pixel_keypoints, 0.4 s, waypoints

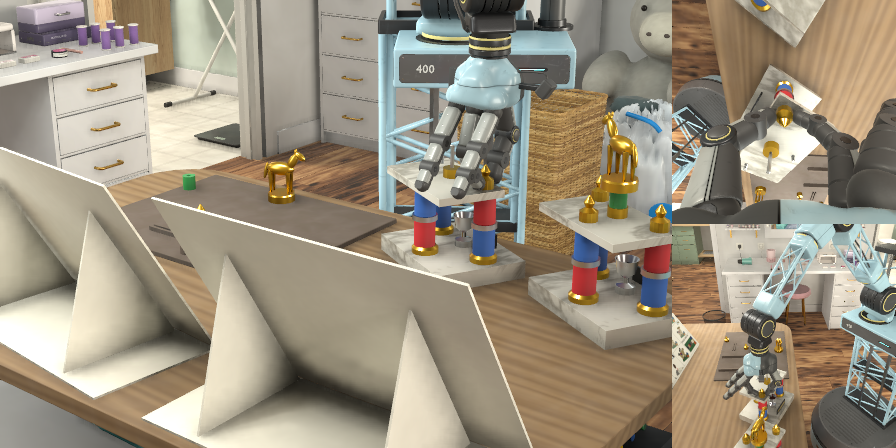R 222 -76 1656, 2 94 34, -62 28 -73, 21, tips 0 -23 175, 30 123 158, 0 22 177, -30 122 159. Camera 659, -2 -94 -34

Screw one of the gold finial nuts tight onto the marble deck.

R650304500654421493642424507t500517493i500486510m500476490r500487510
